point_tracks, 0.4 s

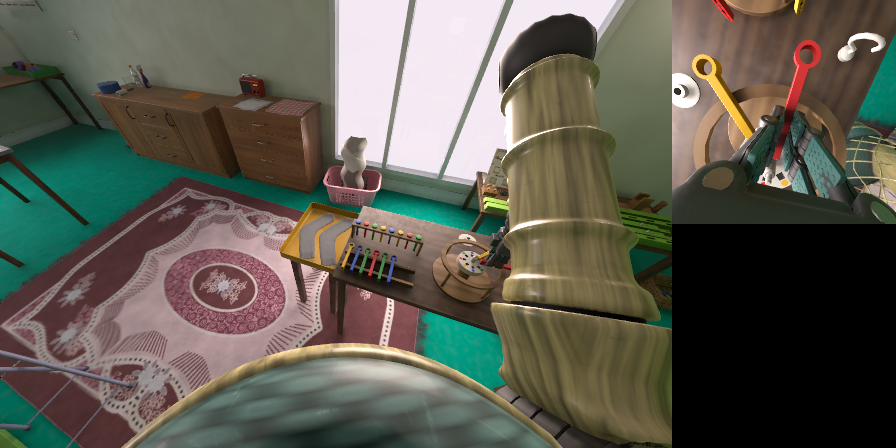R 600 142 855, 10 71 70, -34 69 -64, 11. Base. Head -8 46. Camera 871, 0 -69 -72
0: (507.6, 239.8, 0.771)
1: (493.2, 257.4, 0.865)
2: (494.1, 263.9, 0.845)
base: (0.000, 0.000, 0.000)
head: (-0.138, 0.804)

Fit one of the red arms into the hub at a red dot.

0: (505.4, 242.1, 0.781)
1: (491.6, 260.3, 0.872)
2: (492.1, 264.5, 0.858)
head: (-0.135, 0.805)
